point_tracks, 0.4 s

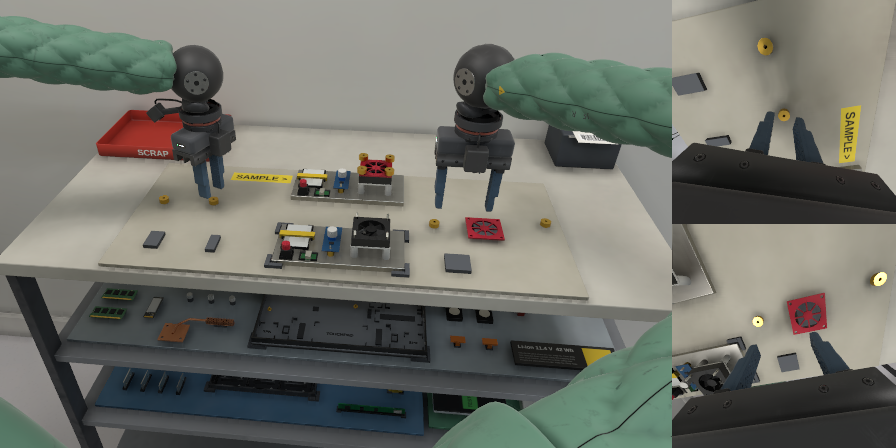R 208 -37 903, -1 82 57, 100 6 -7, 70. L -225 -68 1002, 0 82 57, 48 -50 72, 28. Camera 569, 1 -82 -58
0: (474.7, 132.5, 0.835)
1: (435.4, 198.4, 0.906)
2: (491.2, 201.7, 0.900)
10: (201.5, 124.0, 0.933)
11: (218.7, 179.4, 1.019)
12: (201.8, 191.3, 0.985)

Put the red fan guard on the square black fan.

0: (499.5, 149.2, 0.864)
1: (459.8, 211.7, 0.936)
2: (514.1, 214.8, 0.929)
10: (201.4, 124.1, 0.933)
11: (218.7, 179.4, 1.019)
12: (201.7, 191.4, 0.985)
